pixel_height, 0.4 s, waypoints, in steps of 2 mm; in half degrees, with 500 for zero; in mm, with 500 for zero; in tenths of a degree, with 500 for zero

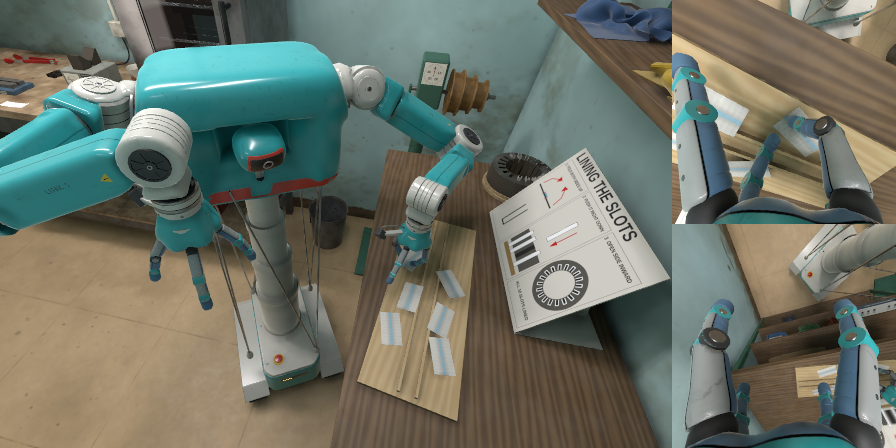R -196 421 322, 0 100 0, 95 0 31, 126, tips 0 -73 123, 72 0 123, 0 72 123, -72 0 123. L 206 658 532, 0 100 0, -80 0 60, 17, tips 0 15 124, 96 0 109, 0 -15 124, -96 0 108. Base. Camera 1605, 2 71 71, 100 -3 0

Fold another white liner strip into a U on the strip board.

R204263592500500500500t500500500i500500500m500500500r500500500 L403266460499510499501t500500500i499500500m500500500r500500500
